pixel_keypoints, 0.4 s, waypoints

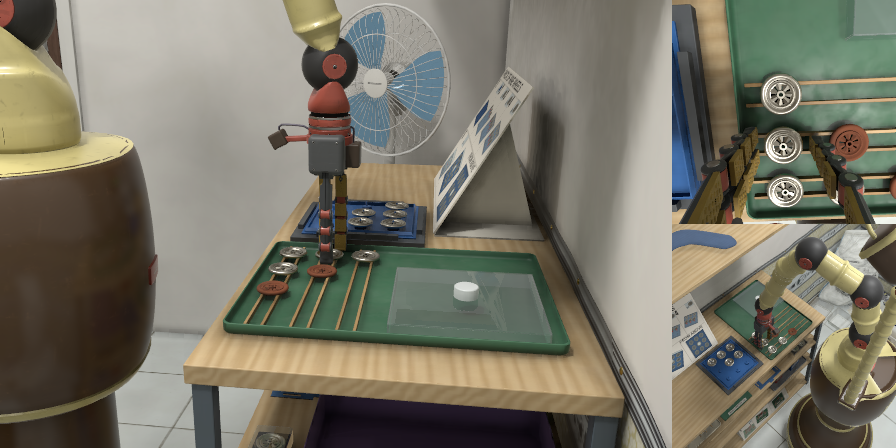R -10 32 1095, 0 96 30, -14 29 -95, 58. Camera 388, 0 -95 -30

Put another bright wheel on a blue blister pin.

R493418500495520489491537511
